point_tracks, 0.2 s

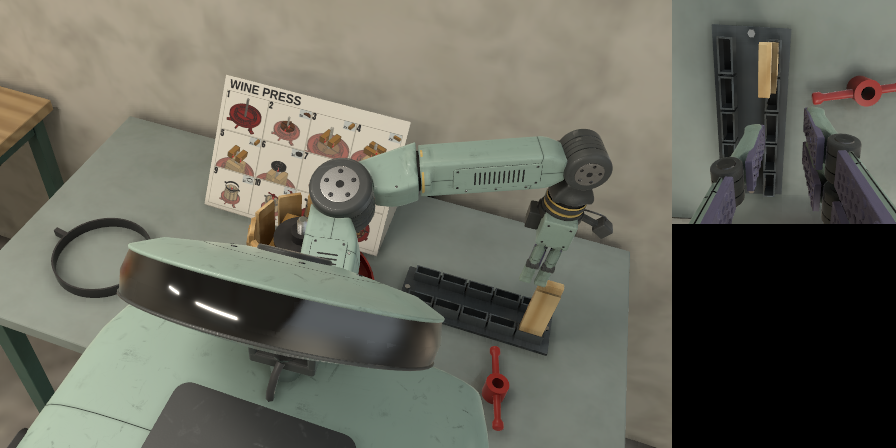R 350 77 1131, -7 70 71, -28 67 -69, 27. Base. Camera 1068, 6 -69 -72
0: (556.1, 218.2, 1.046)
1: (535.5, 257.1, 1.147)
2: (533.8, 276.4, 1.115)
base: (0.000, 0.000, 0.000)

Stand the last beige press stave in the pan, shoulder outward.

0: (578.1, 221.4, 1.052)
1: (557.0, 259.6, 1.154)
2: (554.7, 278.7, 1.122)
